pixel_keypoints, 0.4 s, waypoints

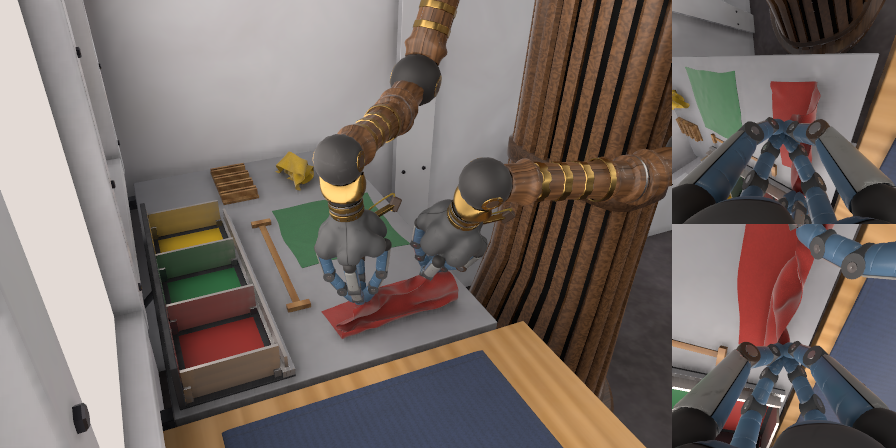R 44 128 1073, 14 82 56, -11 57 -81, 0, tips 0 -11 179, 10 -1 181, 0 8 180, -12 1 180. L 190 78 1138, -16 50 85, 89 45 -10, 0, tips 0 9 179, 10 0 181, 0 -10 181, -13 -4 180. Base. Camera 794, -2 -84 -54

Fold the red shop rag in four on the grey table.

R510546525519615522517626522t500513492i477501486m500479487r521499487 L607534528593579525584572525t500487492i477500485m500523486r521504487 B500500500
